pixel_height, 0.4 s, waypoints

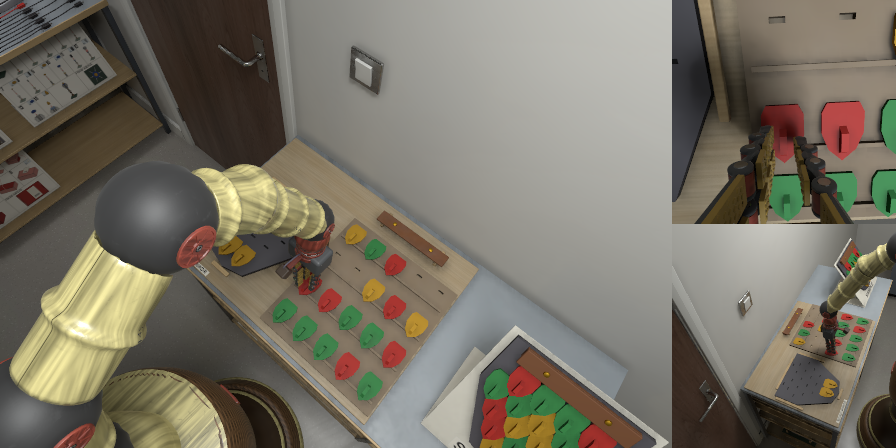R -49 977 344, -8 99 -9, 76 -1 -65, 20. Base. Camera 1042, 2 89 46, 100 -2 0

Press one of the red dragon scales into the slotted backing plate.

R307281051 B500500500
